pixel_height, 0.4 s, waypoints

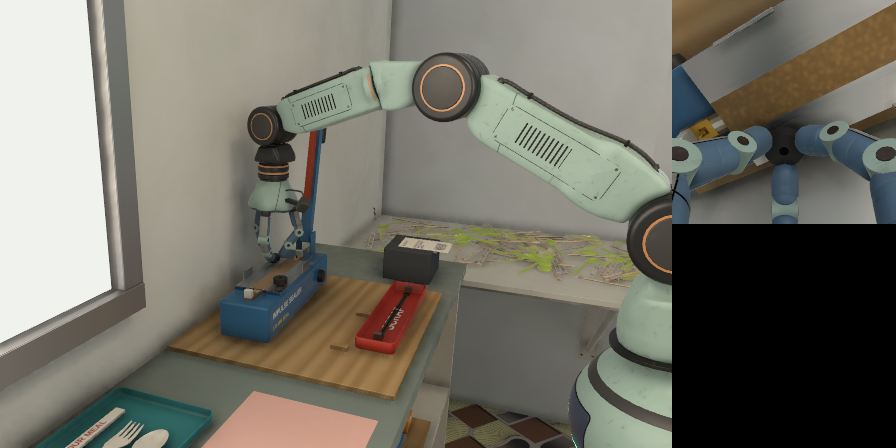R -115 349 1043, 0 100 1, -97 0 -24, 19, tips 0 -17 146, 15 8 145, -14 9 146. Base. Camera 456, 1 27 96, 100 -3 0

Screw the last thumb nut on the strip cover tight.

R273251106500607502485t500512494i485492491m515491491 B500500500
